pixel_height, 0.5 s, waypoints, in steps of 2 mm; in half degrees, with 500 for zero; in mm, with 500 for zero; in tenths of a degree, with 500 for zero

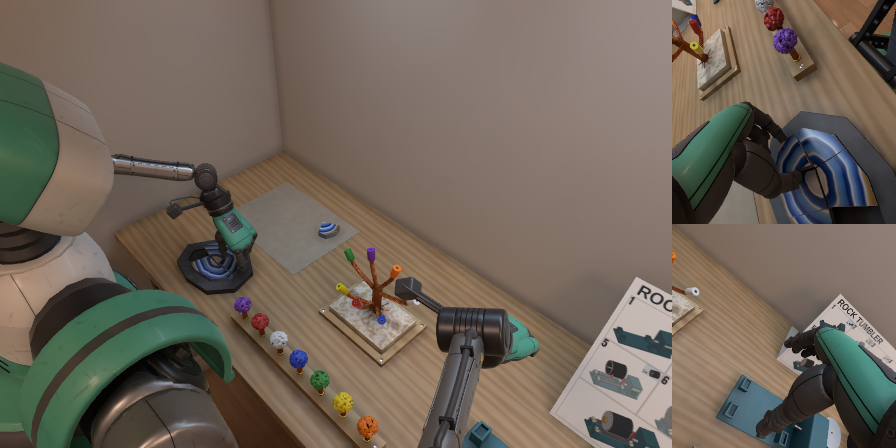R 203 636 418, 0 100 0, 70 0 71, 96, tips 15 -12 123, 21 106 124, 4 106 125, -13 107 122, -28 104 102. L -256 862 857, -15 98 11, -74 -19 65, 27, tips 15 -17 124, 15 -73 126, 7 -45 63, -10 -43 56, -22 -42 51. Base. Camera 1678, -1 66 76, 100 1 0

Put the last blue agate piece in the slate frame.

R481365521 L246247422498468497516t500511500i500486500m500502507r500502506l500502504 B500500500
